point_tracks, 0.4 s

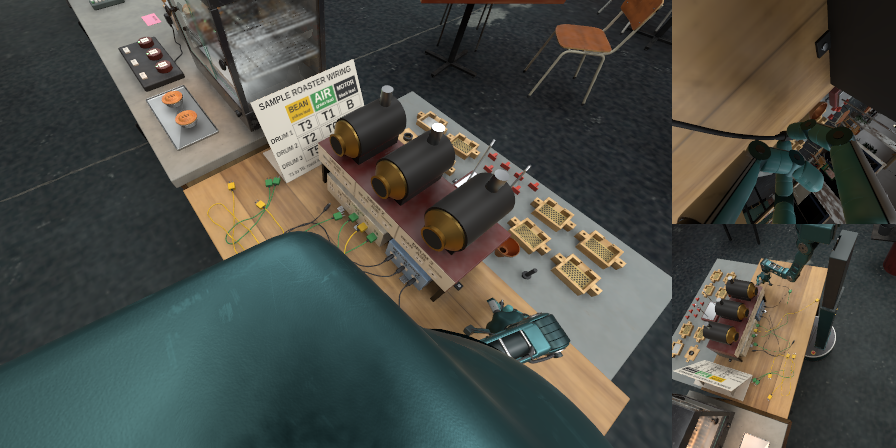R 461 244 784, 33 -15 93, 36 -89 -27, 20, tips 0 29 105, 11 7 148, -11 7 149. Base. Head 61 60. Camera 852, 0 -50 -87
0: (509.6, 331.5, 0.673)
1: (495.3, 315.4, 0.790)
2: (502.7, 303.7, 0.779)
3: (0.000, 0.029, 0.105)
4: (0.011, 0.007, 0.148)
5: (-0.011, 0.007, 0.149)
base: (0.000, 0.000, 0.000)
head: (1.059, 1.052)

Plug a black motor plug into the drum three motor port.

0: (510.4, 328.9, 0.657)
1: (499.3, 310.8, 0.770)
2: (504.7, 303.6, 0.762)
3: (0.000, 0.029, 0.104)
4: (-0.003, -0.002, 0.138)
5: (0.004, -0.002, 0.138)
